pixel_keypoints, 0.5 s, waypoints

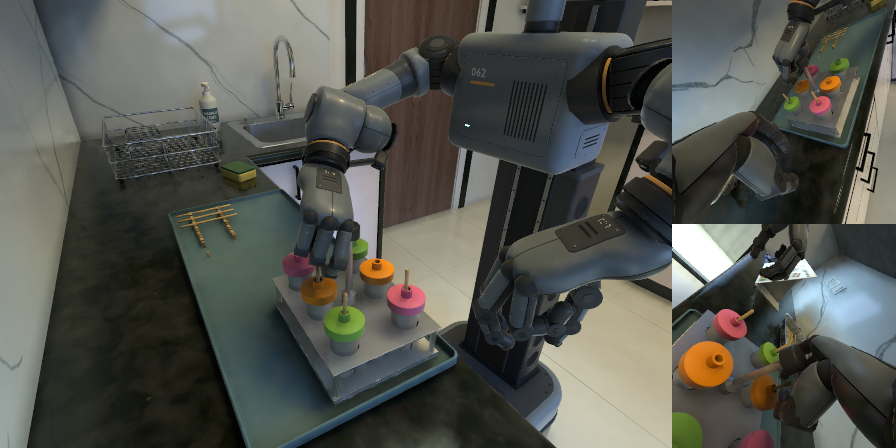R -25 61 509, -28 92 27, 17 33 -93, 3, tips 17 32 108, 25 59 109, 6 44 69, -13 41 61. L 186 102 370, 2 88 48, 99 4 -11, 30, tips 16 -23 124, 26 -70 124, 6 -70 124, -13 -40 66. Base. Camera 428, -2 -88 -48

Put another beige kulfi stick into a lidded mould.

R456392613437505608437514605t500500500i500502500m500500505r500499505 L723491500719658499660651501t500499500i500500500m500500500r500500500 B500500500
